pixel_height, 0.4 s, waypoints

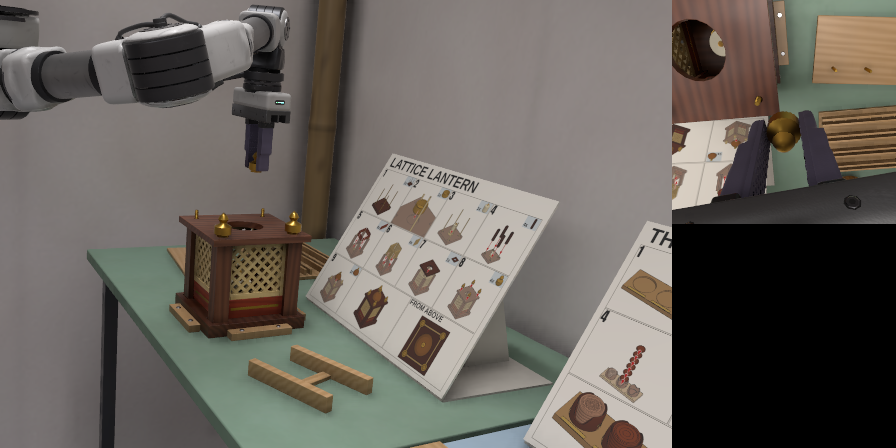R -118 181 1247, 0 100 0, -61 -1 79, 25. Base. Camera 420, 2 22 98, 100 -9 0

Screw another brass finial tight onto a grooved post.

R263179213499476500494 B500500500
